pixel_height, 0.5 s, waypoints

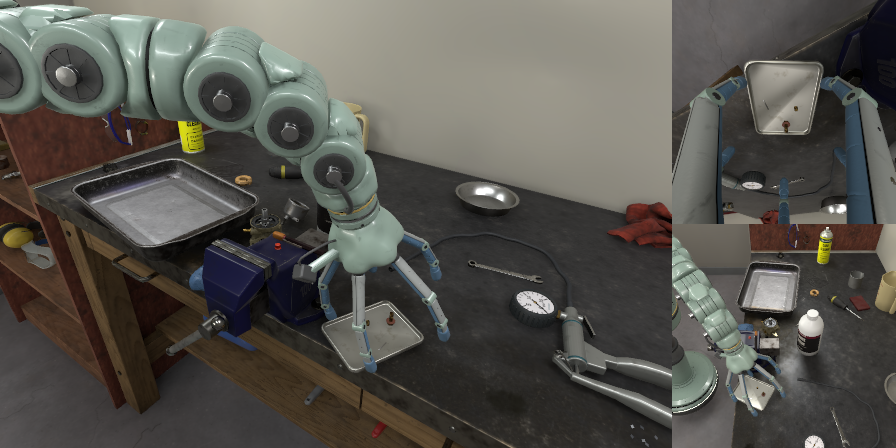R 93 414 455, 32 93 19, 35 -30 89, 169, tips 0 -93 193, 88 -28 193, 53 73 193, -53 72 194, -84 -27 194. Camera 456, 1 51 86, 100 -3 0

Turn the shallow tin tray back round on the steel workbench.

R401306044501541496473t499511502i485503502m492489502r508489501l512504502
